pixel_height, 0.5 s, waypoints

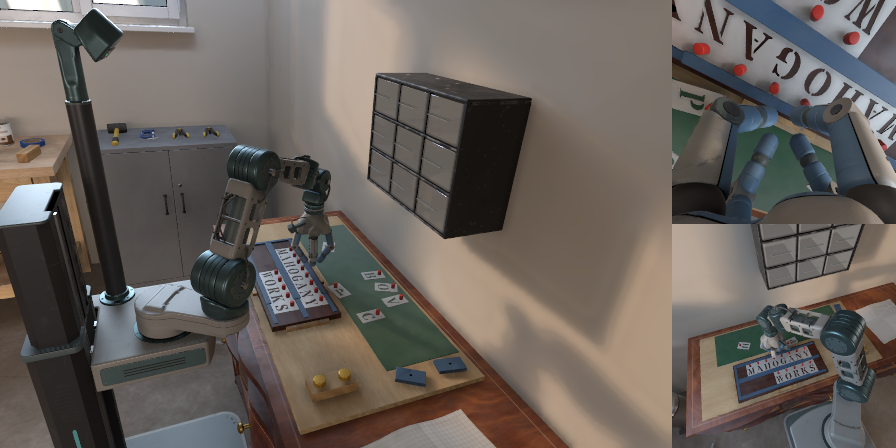R -44 695 1208, -1 100 -1, -10 1 99, 26, tips 0 -22 157, 22 0 158, 0 23 157, -23 0 158. Base. Camera 775, 2 43 90, 100 -4 0

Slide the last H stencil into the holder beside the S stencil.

R328231074501430499501i500500500m500500500r499500500 B500500500
